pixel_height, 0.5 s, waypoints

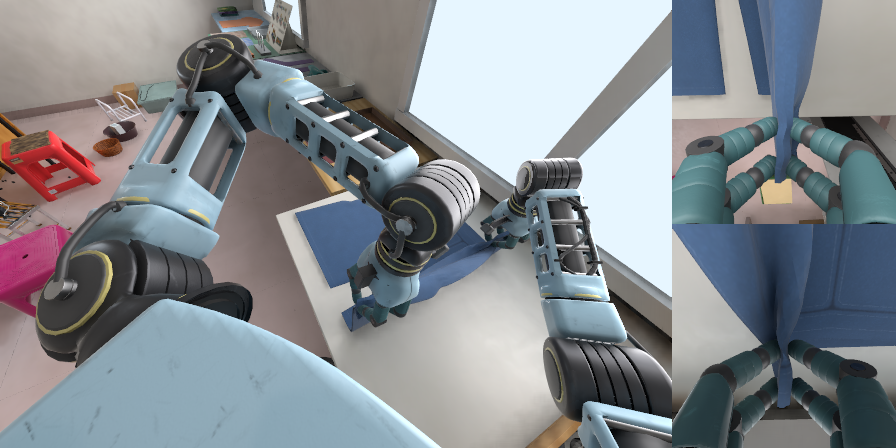R 419 476 328, 22 97 9, -39 0 92, 1, tips 19 -6 132, 19 11 132, -19 11 131, -19 -7 132. L 57 370 128, -13 99 -6, 40 0 -92, 1, tips 18 7 129, 19 -10 129, -19 -12 129, -19 6 130. Base. Head 35 52. Camera 560, 0 79 62, 100 0 0

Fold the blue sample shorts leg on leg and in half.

R498236083500500500499t500526484i500463475m500465476r500537473 L369300189500500500499t500482489i500530481m500530481r500470478 B562624455
